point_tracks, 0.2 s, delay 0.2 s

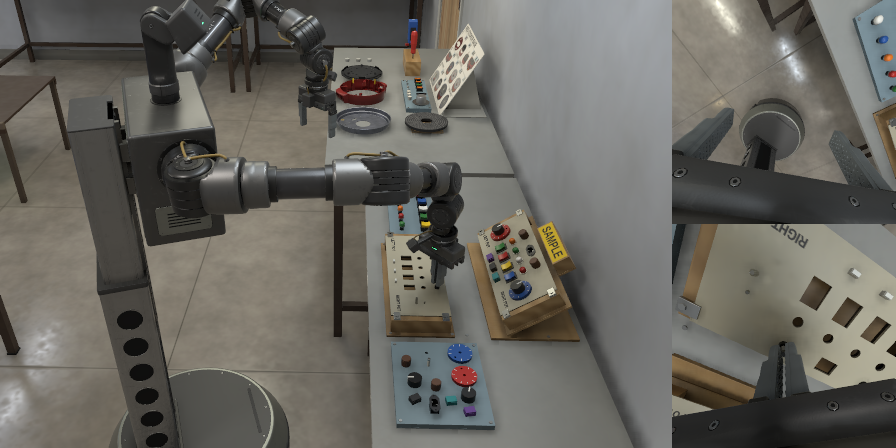R 254 139 1617, 0 84 55, -66 -42 63, 5. L -55 -287 1916, 0 84 54, 71 38 -59, 110. Camera 1069, 0 -84 -54
0: (441.1, 239.2, 1.551)
1: (440.5, 281.0, 1.609)
2: (432.8, 276.2, 1.625)
10: (315.9, 87.6, 1.850)
11: (332.0, 132.8, 1.878)
12: (301.5, 119.8, 1.954)

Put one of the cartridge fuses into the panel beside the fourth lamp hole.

0: (441.0, 240.7, 1.553)
1: (440.6, 282.4, 1.611)
2: (432.6, 277.4, 1.627)
